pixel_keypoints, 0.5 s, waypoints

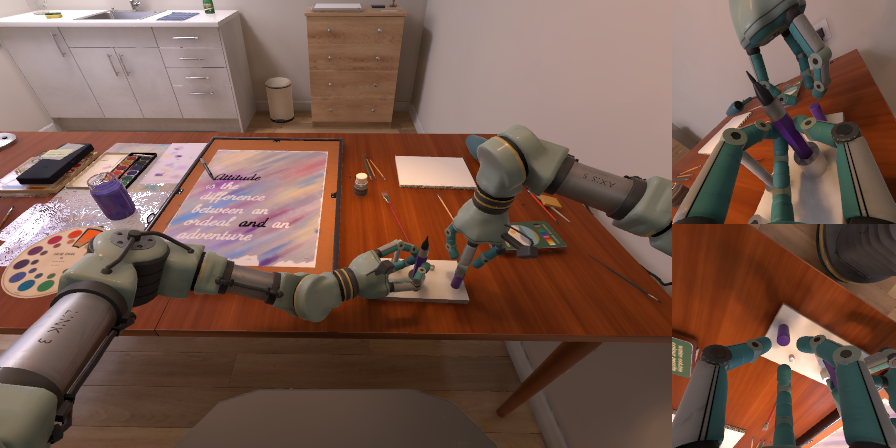R 259 77 609, 0 74 67, -100 -3 3, 34, tips 0 -25 146, 22 13 147, -22 13 147. L 167 73 617, 92 -24 32, 40 63 -67, 10, tips 0 20 146, 5 -8 143, -6 -8 142. Base. Head 0 42. Camera 1309, 0 -74 -67

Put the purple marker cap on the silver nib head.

R646488500642556500611554500t500500500i500500500m500501500 L529579502584558508578548497t500477487i485515487m516512488 B500500500
